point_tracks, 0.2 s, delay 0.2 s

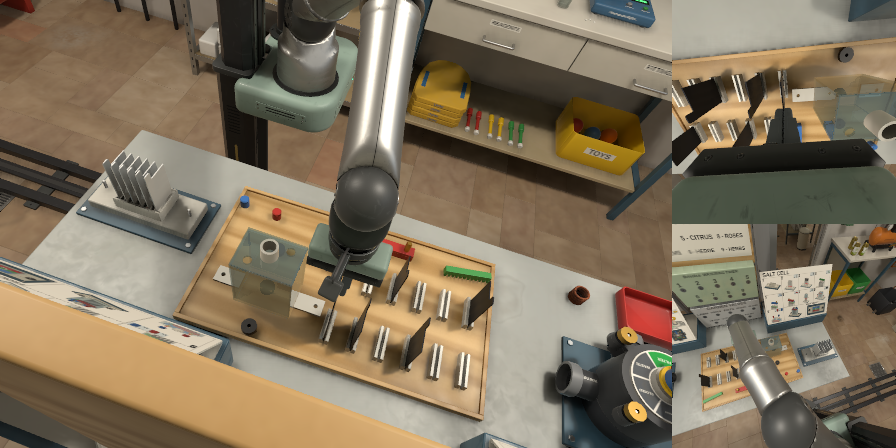R 6 99 692, -13 58 81, -95 -30 6, 1. Base. Camera 757, 13 -57 -81
0: (350.9, 244.9, 0.595)
1: (345.3, 287.3, 0.691)
2: (332.8, 283.3, 0.692)
base: (0.000, 0.000, 0.000)

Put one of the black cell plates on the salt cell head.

0: (356.1, 210.4, 0.537)
1: (348.9, 261.9, 0.633)
2: (335.7, 257.7, 0.634)
